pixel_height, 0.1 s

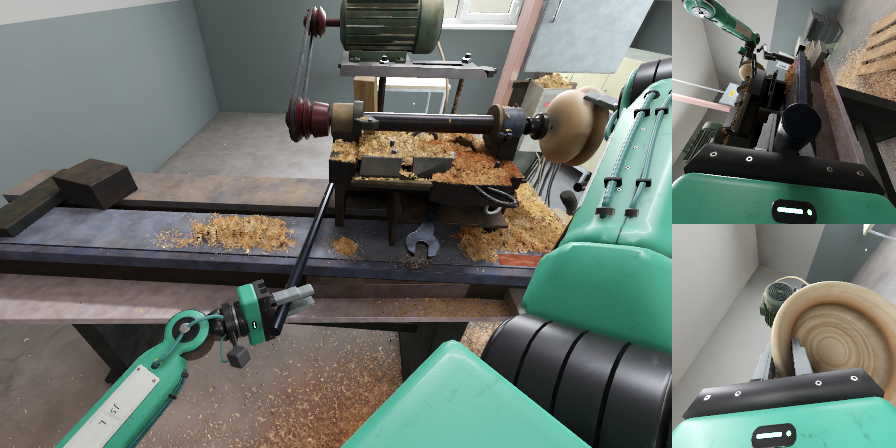R 582 229 726, -61 -16 78, 28 87 40, 23. L -56 482 371, 90 5 42, 0 99 -12, 22. Camera 559, 0 63 78, 100 0 0

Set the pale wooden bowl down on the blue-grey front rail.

R588101331501500500477 L309303047506500514478
